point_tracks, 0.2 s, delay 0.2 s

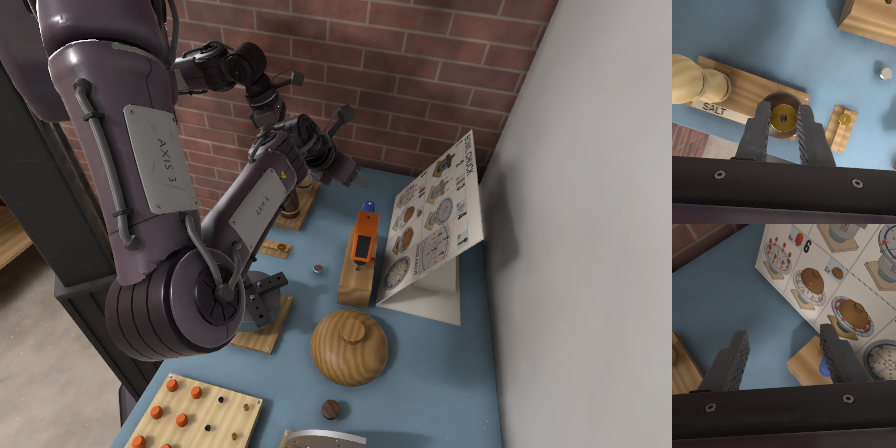R 39 -105 774, 51 19 84, 65 55 -52, 60. L -114 -184 859, 34 69 64, 2 68 -74, 22. Base. Camera 680, 8 -73 -67
0: (323.3, 155.5, 0.674)
1: (340.8, 166.1, 0.795)
2: (365.7, 183.8, 0.753)
10: (265.2, 102.2, 0.782)
11: (287.4, 151.8, 0.844)
12: (288.7, 142.7, 0.875)
base: (0.000, 0.000, 0.000)

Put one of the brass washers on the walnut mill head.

0: (323.3, 155.4, 0.674)
1: (340.9, 166.0, 0.795)
2: (365.8, 183.7, 0.753)
10: (265.1, 107.6, 0.792)
11: (287.2, 155.7, 0.855)
12: (288.3, 147.7, 0.882)
